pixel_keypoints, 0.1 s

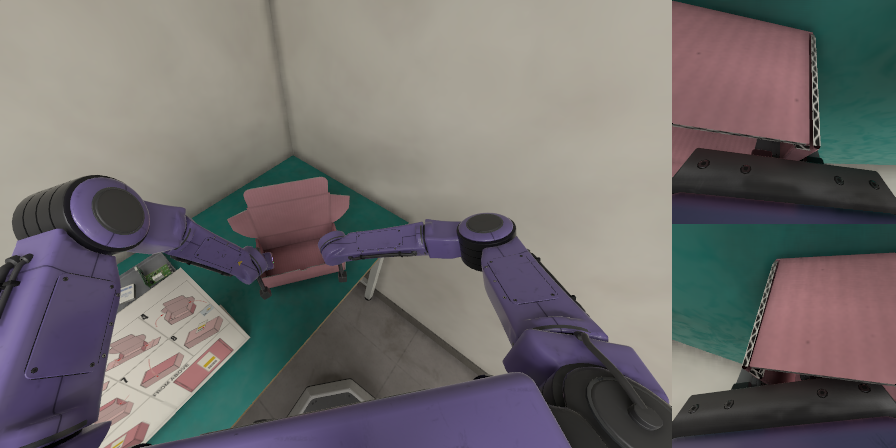R 13 78 841, 7 7 100, -93 36 4, 30. L -245 130 805, -13 14 98, -97 20 -16, 13. Base. Head -9 52. Camera 1536, 0 -62 -78

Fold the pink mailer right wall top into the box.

R499536513507529511497535512 L418560507422559507429557505 B500500500
